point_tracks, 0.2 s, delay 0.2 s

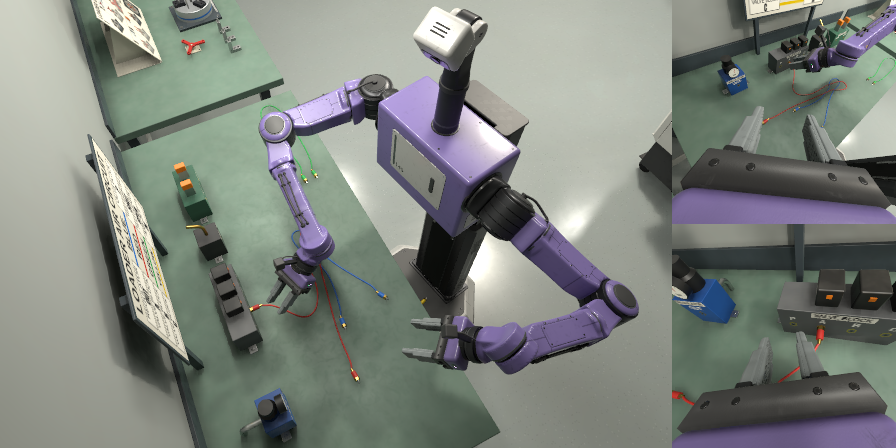R -159 217 1263, -53 81 27, -70 -59 40, 35. L 167 243 991, -73 8 68, 35 -81 47, 56. Base. Camera 2155, -5 -52 -85
0: (299.0, 268.5, 1.231)
1: (283.1, 309.7, 1.252)
2: (270.0, 296.3, 1.274)
10: (465.1, 342.5, 0.909)
11: (418.1, 321.2, 1.009)
12: (408.4, 354.2, 0.973)
base: (0.000, 0.000, 0.000)

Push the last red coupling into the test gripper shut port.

0: (308.1, 272.7, 1.226)
1: (305.3, 318.4, 1.238)
2: (285.6, 309.9, 1.254)
10: (465.1, 342.6, 0.909)
11: (418.1, 321.4, 1.009)
12: (408.4, 354.4, 0.973)
